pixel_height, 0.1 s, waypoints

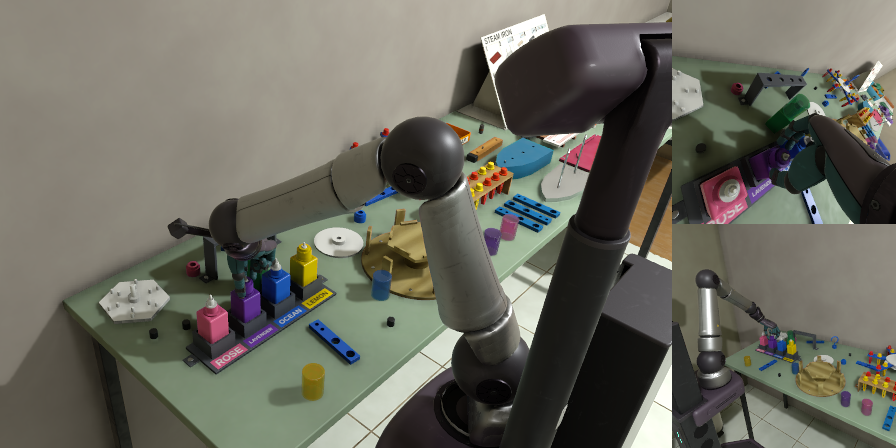R -128 771 931, 1 100 -1, 11 1 99, 37, tips 15 21 124, 24 73 126, 6 73 125, -10 41 65, -22 40 58. Base. Camera 880, 3 56 83, 100 -5 0

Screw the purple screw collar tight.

R244282110500412501501t500499500i500500500m500500500r500499500l501499501 B500500500
